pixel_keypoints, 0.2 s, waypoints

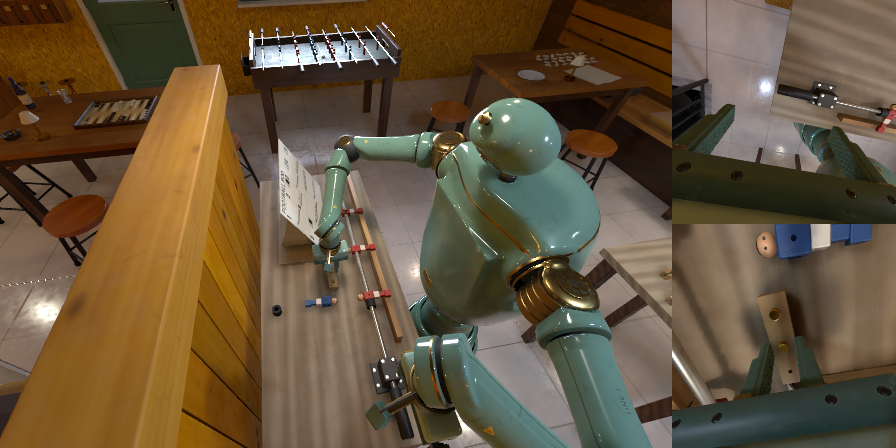R -17 157 1052, 1 68 73, -98 14 -11, 26. L 134 313 515, 1 68 74, -17 -73 67, 110. Base. Camera 926, -1 -68 -74

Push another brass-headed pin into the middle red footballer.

R493535504501566504488569503 L593746500 B500500500
